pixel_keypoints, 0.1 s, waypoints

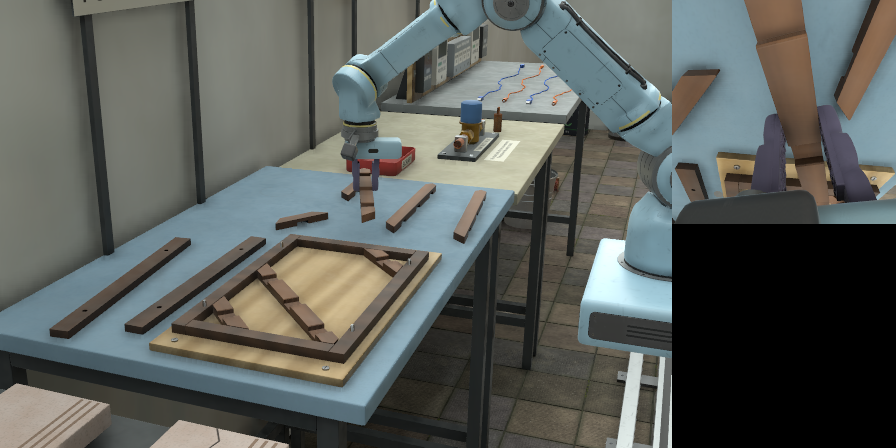R 45 -77 1627, 0 95 32, 100 0 -1, 23. Base. Camera 530, -1 -95 -32

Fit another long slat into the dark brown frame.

R515358462509454462520454464 B500499500
